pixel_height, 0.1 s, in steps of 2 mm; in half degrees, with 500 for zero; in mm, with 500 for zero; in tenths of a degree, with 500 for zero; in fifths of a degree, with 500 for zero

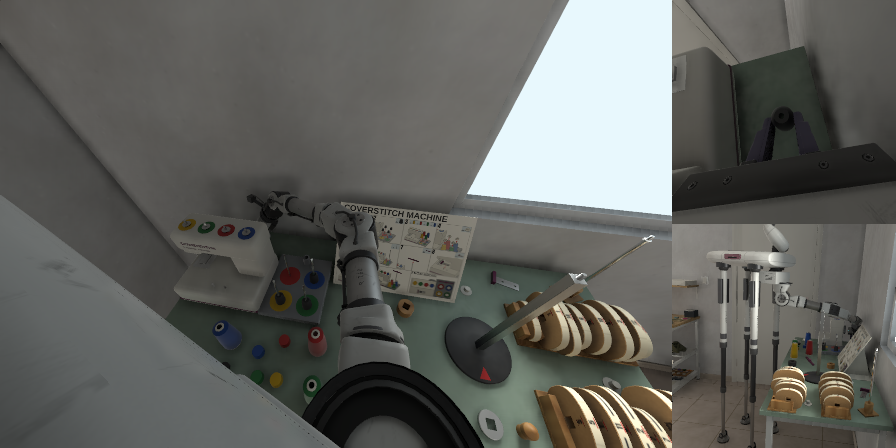R -324 667 610, -60 79 10, 18 1 98, 27. Base. Head 29 46. Camera 1479, 0 72 70, 100 0 0

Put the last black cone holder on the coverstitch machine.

R251220434500498500493 B500500500
